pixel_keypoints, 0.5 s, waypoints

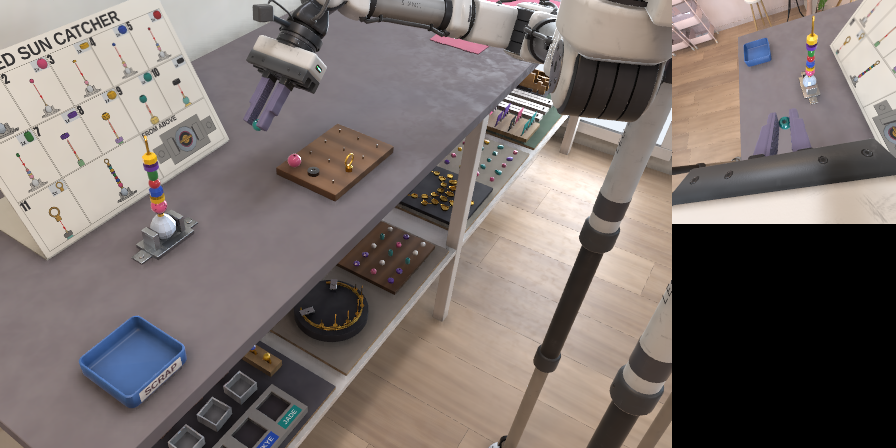R -120 -161 975, -46 89 -3, -81 -40 43, 16. Camera 696, 3 -76 -65

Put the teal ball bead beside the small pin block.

R523296605497392609487386601
